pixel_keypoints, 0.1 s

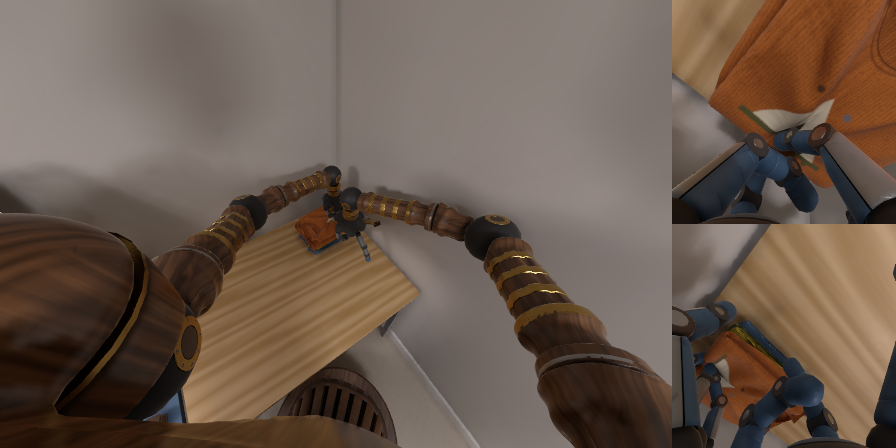R 57 54 1017, 1 50 87, -83 49 -27, 77, tips 0 -84 179, 140 0 161, 0 12 179, 26 0 113. L 11 -40 1168, 10 58 81, -82 51 -26, 0, tips 0 -4 169, -26 0 114, -1 -21 186, -139 0 161. Base. Head 18 50. Camera 954, 0 -64 -77

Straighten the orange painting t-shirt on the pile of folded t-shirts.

R513496500521507502502525498t500500500i500500500m500500500r500500501 L499464499499488499503486499t500500500i500500500m500504499r499501499 B500500500
